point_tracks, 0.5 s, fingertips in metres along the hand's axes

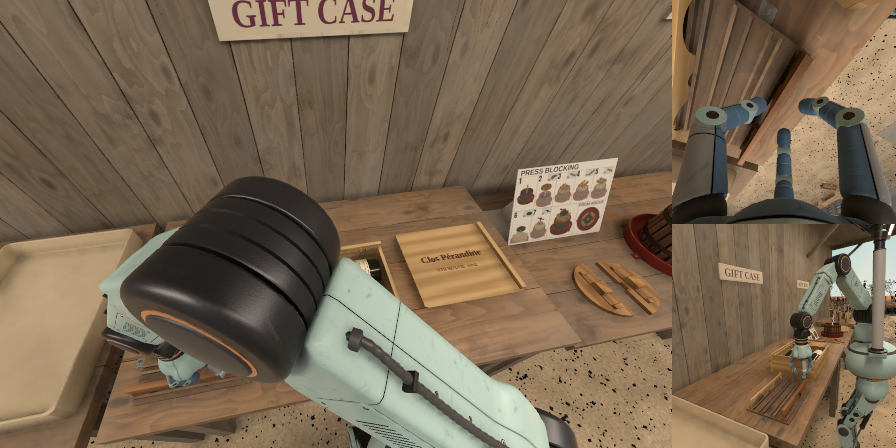R -289 320 584, 2 67 74, 19 72 -67, 42, tips 0 -31 147, 24 14 146, -24 14 147. Base. Camera 1563, 0 -66 -75
0: (181.7, 348.5, 0.495)
1: (208.0, 351.1, 0.604)
2: (204.2, 381.1, 0.563)
3 thumb: (0.000, -0.031, 0.147)
4 index: (0.024, 0.014, 0.146)
5 middle: (-0.024, 0.014, 0.147)
base: (0.000, 0.000, 0.000)

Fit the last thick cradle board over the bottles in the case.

0: (177.8, 358.2, 0.503)
1: (203.2, 361.2, 0.608)
2: (200.0, 383.4, 0.579)
3 thumb: (0.000, -0.027, 0.147)
4 index: (0.023, 0.013, 0.147)
5 middle: (-0.023, 0.014, 0.147)
